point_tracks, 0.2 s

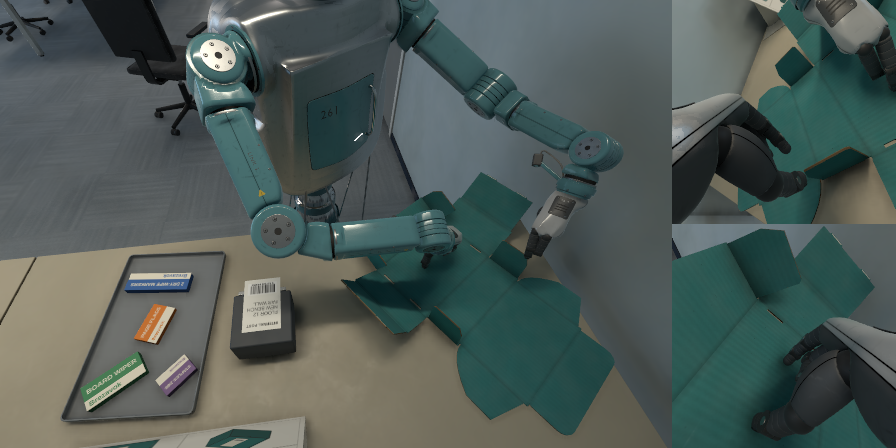R 255 82 787, 0 63 78, 82 -45 36, 44, tips 15 7 124, 14 89 125, 6 44 73. L 434 52 693, 8 67 74, 61 -62 50, 15, tips 15 -26 124, 15 -68 126, 6 -44 74. Base. Camera 1464, 0 -62 -78
0: (449.4, 225.7, 0.694)
1: (426.8, 261.6, 0.776)
2: (444.8, 249.3, 0.799)
3: (0.015, 0.007, 0.124)
4: (0.014, 0.089, 0.125)
5: (0.006, 0.044, 0.073)
10: (554.1, 208.6, 0.604)
11: (532.6, 241.4, 0.702)
12: (527.9, 251.8, 0.684)
13: (0.015, -0.026, 0.124)
14: (0.015, -0.068, 0.126)
15: (0.006, -0.044, 0.074)
base: (0.000, 0.000, 0.000)

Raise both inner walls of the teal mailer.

0: (446.3, 230.2, 0.707)
1: (422.8, 265.5, 0.786)
2: (441.3, 253.0, 0.812)
3: (0.015, 0.003, 0.124)
4: (0.015, 0.089, 0.126)
10: (554.3, 209.2, 0.605)
11: (533.2, 241.8, 0.703)
12: (528.4, 252.4, 0.685)
13: (0.015, -0.025, 0.124)
14: (0.014, -0.068, 0.125)
